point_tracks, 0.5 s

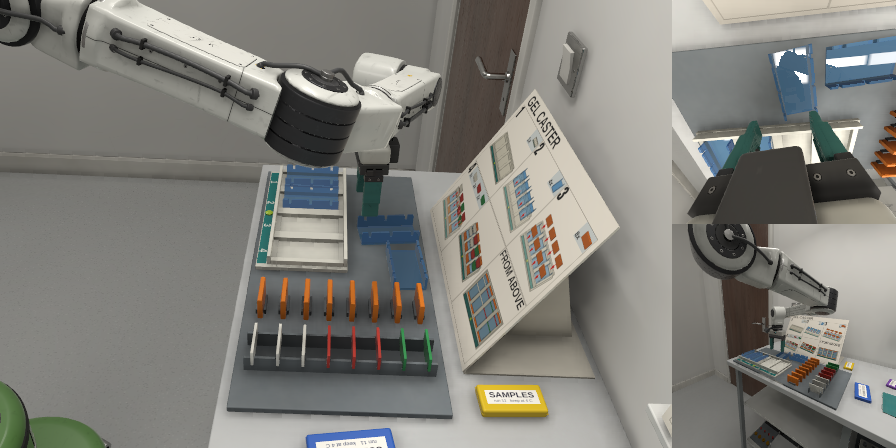R 56 -48 1188, -5 82 57, 9 57 -82, 70. Base. Camera 707, 5 -82 -57
0: (371.6, 136.3, 1.120)
1: (363.0, 183.3, 1.224)
2: (369.4, 210.1, 1.151)
base: (0.000, 0.000, 0.000)

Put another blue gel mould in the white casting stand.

0: (395.9, 151.9, 1.110)
1: (384.7, 197.9, 1.215)
2: (393.6, 225.8, 1.142)
